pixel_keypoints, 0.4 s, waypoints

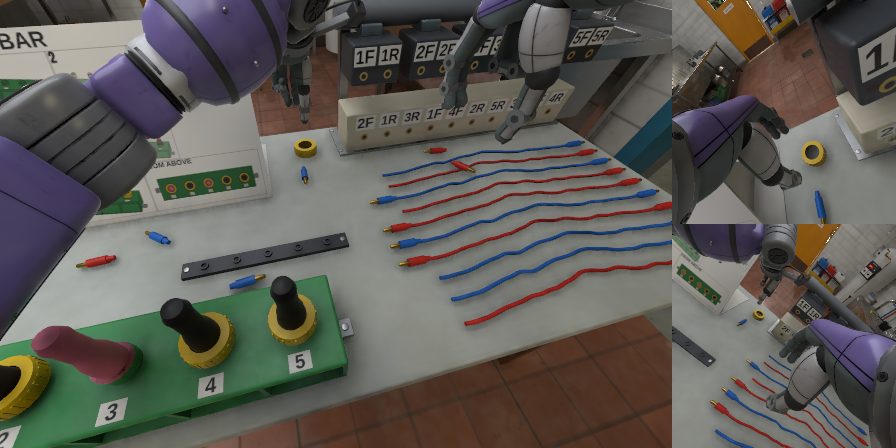R 151 -119 275, 0 64 77, -37 -71 60, 59, tips 15 10 124, 24 84 125, 6 84 125, -10 40 66. L -75 -230 515, 0 65 76, 40 70 -59, 59, tips 15 -10 124, 24 -84 126, 6 -84 125, -10 -40 66. Base. Head 0 50. Camera 1171, 0 -64 -77

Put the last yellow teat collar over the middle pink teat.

R713111501672360495616306505t500500500m500500500r499501500 L461267641477367629458344609t500500500i500501500m500500500r500500500 B500500500
